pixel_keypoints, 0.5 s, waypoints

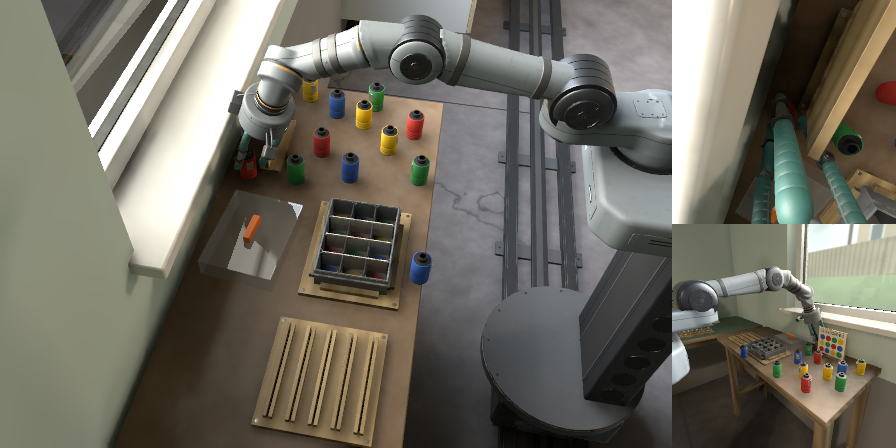R -187 -147 1392, -32 42 85, 61 -60 52, 48. Base. Camera 1046, 1 -63 -77

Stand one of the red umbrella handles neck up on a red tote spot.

R425352501405407505420389497 B500500500
